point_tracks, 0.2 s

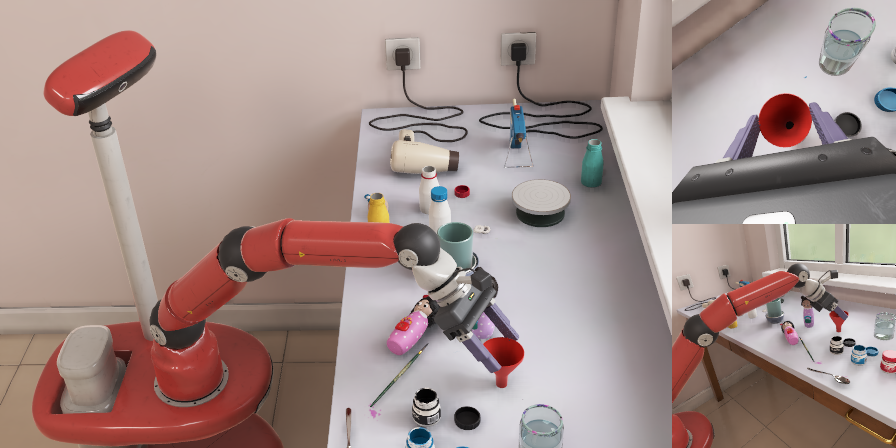R 272 207 1571, 64 76 13, -50 54 -68, 69. Camera 1942, -8 -81 -58
0: (455.0, 293.8, 1.556)
1: (510.5, 332.0, 1.601)
2: (489.7, 365.7, 1.541)

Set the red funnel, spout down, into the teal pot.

0: (455.1, 293.8, 1.556)
1: (510.0, 332.8, 1.600)
2: (490.1, 365.0, 1.543)
